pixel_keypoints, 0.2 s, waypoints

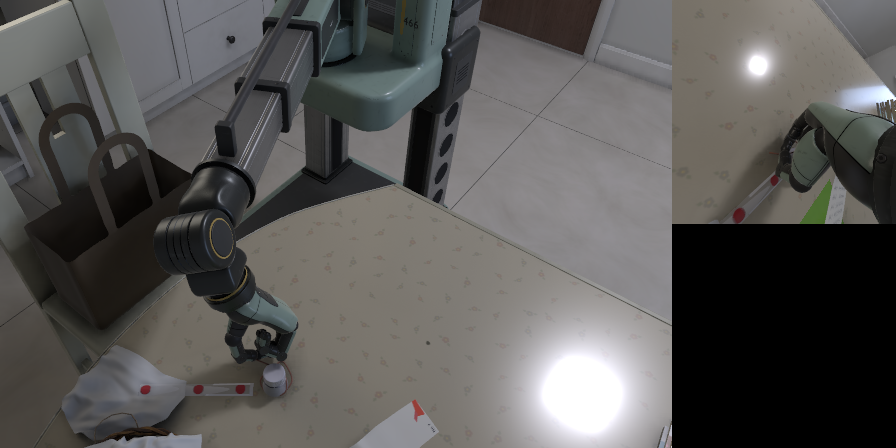R -110 192 842, -19 90 39, 86 -5 51, 0, tips 17 40 106, 20 51 108, 7 44 64, -10 42 57. Camera 759, 1 -70 -72

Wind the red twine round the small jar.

R414603491406725483421714492t501504498i501496498m500500500r500500500
